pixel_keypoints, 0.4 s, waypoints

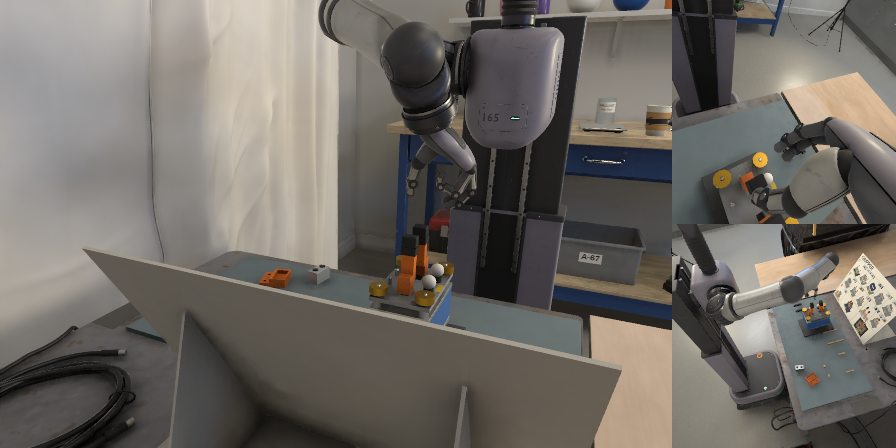R 132 -39 668, -27 77 58, 96 24 13, 41, tips 13 12 105, 20 66 105, 5 66 105, -8 33 55. Base. Camera 1146, 0 -95 -31

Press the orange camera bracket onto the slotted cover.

R534392684500490658540500647t500500500i500500500m500500500r500500500 B500500500
